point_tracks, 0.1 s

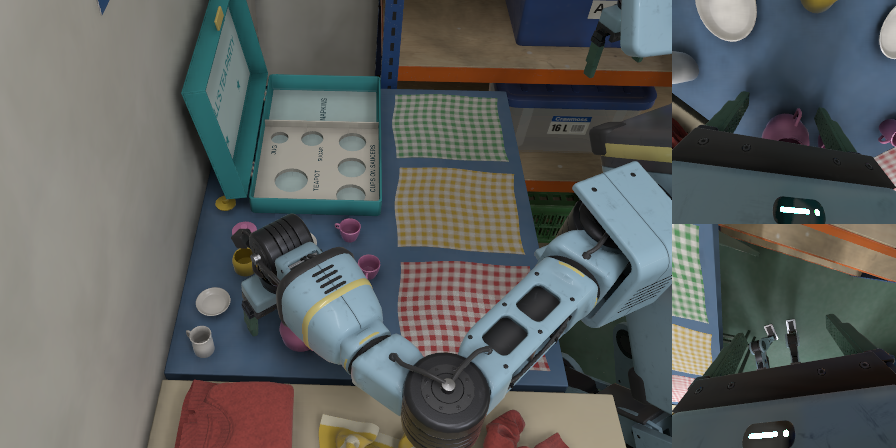R 547 -317 1326, 0 66 75, 90 -32 28, 110. L -91 145 1105, -8 56 83, 83 -42 37, 92. Base. Camera 948, 0 -66 -75
0: (633.8, 6.3, 1.236)
1: (587.1, 69.9, 1.308)
2: (639.2, 53.2, 1.345)
10: (280.2, 275.7, 1.006)
11: (308.1, 295.9, 1.125)
12: (249.3, 328.2, 1.084)
base: (0.000, 0.000, 0.000)

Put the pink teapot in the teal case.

10: (287.3, 276.7, 1.003)
11: (311.8, 294.8, 1.125)
12: (257.5, 332.8, 1.078)
